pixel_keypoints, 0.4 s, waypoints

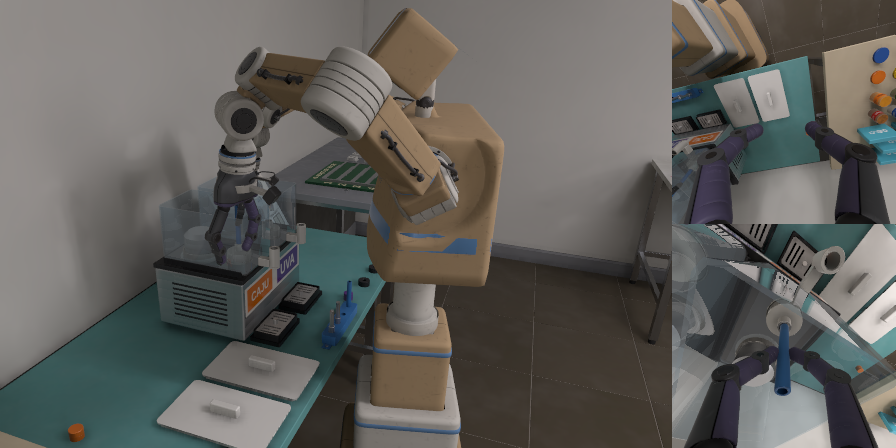R -265 -12 1473, -23 92 33, 18 37 -91, 8, tips 0 -13 146, 0 12 146. L -176 44 942, -11 91 41, -50 30 -81, 48, tips 0 33 146, 0 -32 146. Base. Camera 868, 3 -93 -37

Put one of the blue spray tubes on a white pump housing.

R410433501402493499402497504t500506498i500490496 L400440501384547498412526502t500500499i500500500
